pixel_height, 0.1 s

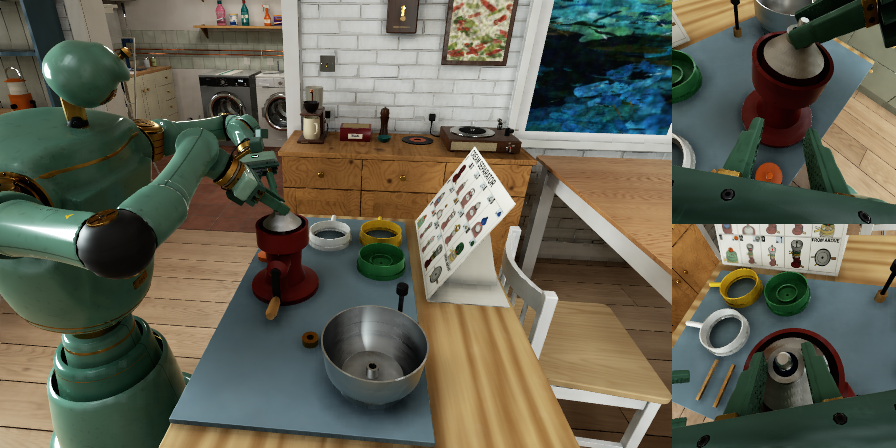R -120 365 806, 70 66 28, 37 1 -93, 35. L -176 394 926, 34 60 -72, -90 0 -43, 41. Base. Camera 593, 0 45 89, 100 -1 0

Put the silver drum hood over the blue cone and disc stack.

R280204227500500501517 L264195199 B500500500
